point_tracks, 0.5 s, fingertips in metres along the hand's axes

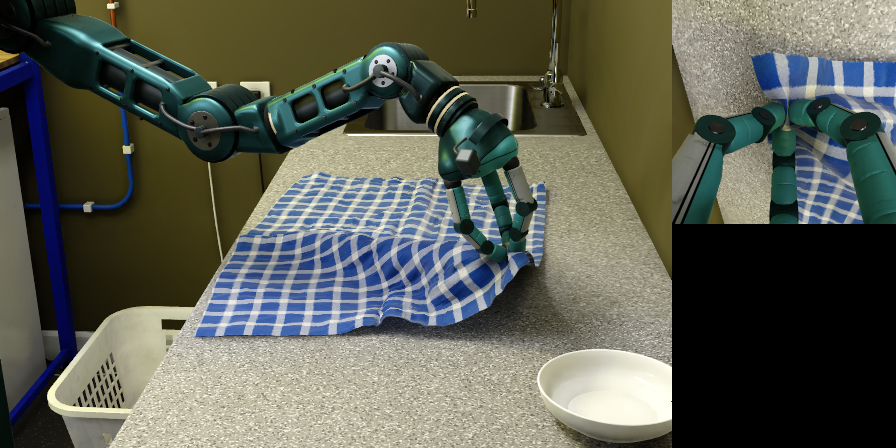R 201 24 1122, 35 92 15, -68 14 72, 5, tips 0 -8 154, 11 6 153, -10 6 153. Camera 1432, -3 -94 -34
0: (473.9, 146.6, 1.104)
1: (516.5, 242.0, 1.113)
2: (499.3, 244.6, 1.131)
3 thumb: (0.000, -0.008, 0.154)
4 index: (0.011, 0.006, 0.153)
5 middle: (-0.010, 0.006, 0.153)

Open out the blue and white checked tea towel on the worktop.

0: (485.2, 218.8, 1.126)
1: (546.2, 303.1, 1.121)
2: (533.5, 308.2, 1.135)
3 thumb: (0.000, 0.007, 0.146)
4 index: (-0.005, -0.002, 0.144)
5 middle: (0.005, -0.003, 0.144)
